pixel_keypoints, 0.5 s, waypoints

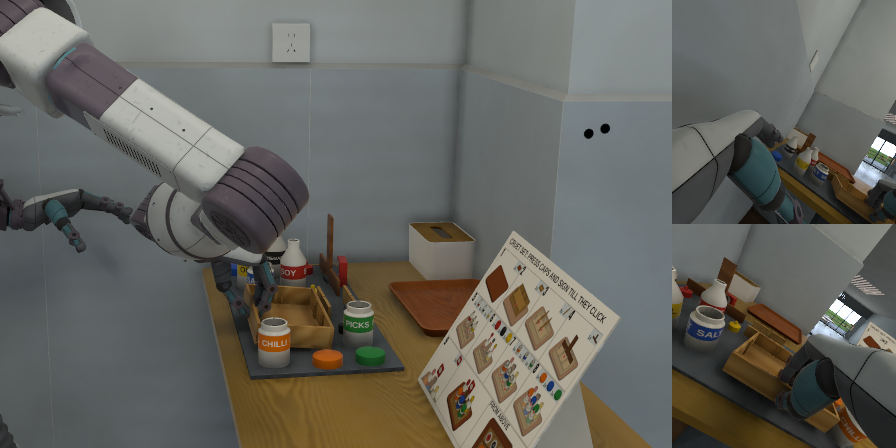R -162 157 1840, 20 94 29, 96 -24 13, 1, tips 21 49 153, 33 70 155, 9 70 155. L -490 9 2050, 84 48 -26, -50 47 -73, 119, tips 21 14 152, 30 -130 154, 6 -130 154. Base. Camera 672, 2 -97 -25

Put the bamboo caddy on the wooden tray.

R390516496409603497417599496t503522491i498487495m499487493 L224464500244529500289482500i500500500m500500500 B500500500
